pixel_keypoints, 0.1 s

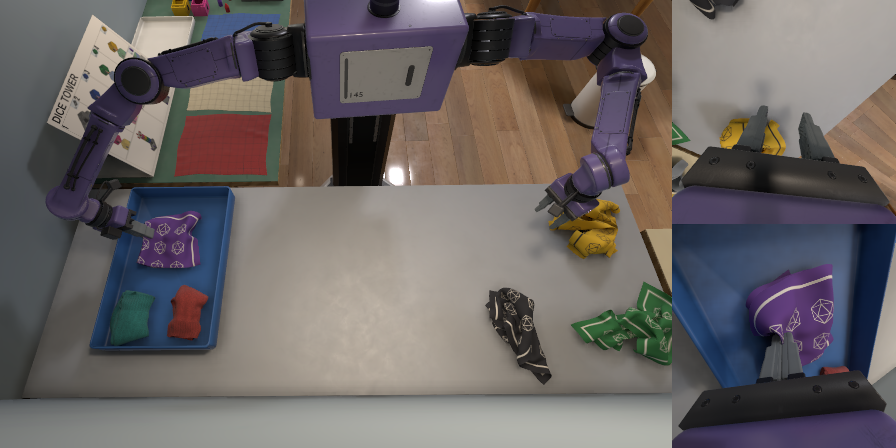R -532 26 1003, 46 36 81, 89 -19 -41, 4. L 546 -22 911, 1 42 91, -45 -81 38, 45. Base. Camera 1757, -1 -42 -91

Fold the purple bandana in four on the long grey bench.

R272494515308519515316516511 L739450500 B500500500
